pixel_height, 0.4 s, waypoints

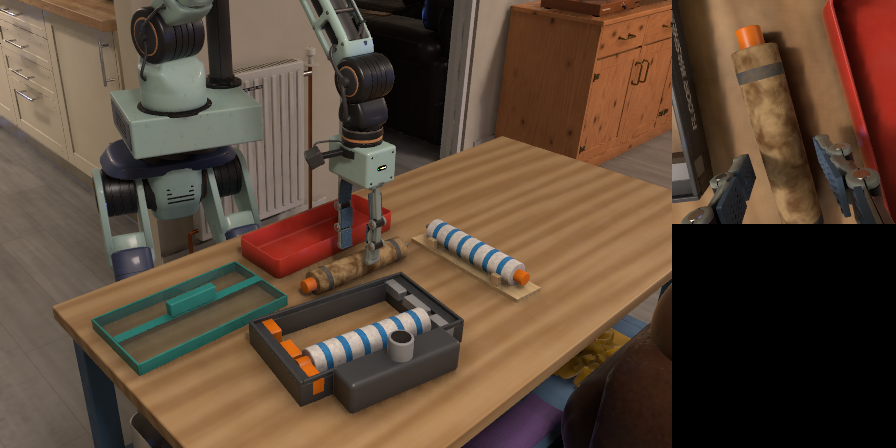R 46 550 987, 0 100 0, -63 0 78, 56. Base. Camera 611, 1 46 89, 100 -2 0

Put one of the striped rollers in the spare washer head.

R379213115501471500508 B500500500
